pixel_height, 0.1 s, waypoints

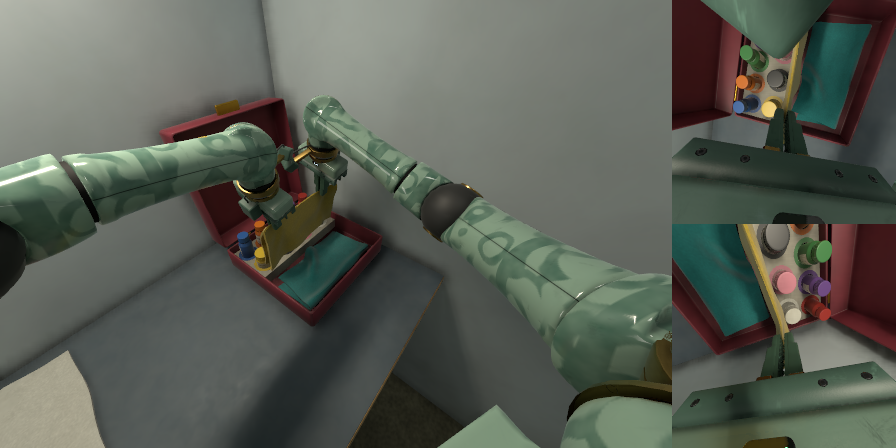R -38 374 558, -7 96 27, -77 -23 60, 4. L -135 371 425, -2 95 32, 77 22 -60, 4. Camera 565, 0 66 75, 100 0 0

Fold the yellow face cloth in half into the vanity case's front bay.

R320191180502500501497 L274226181501500501497
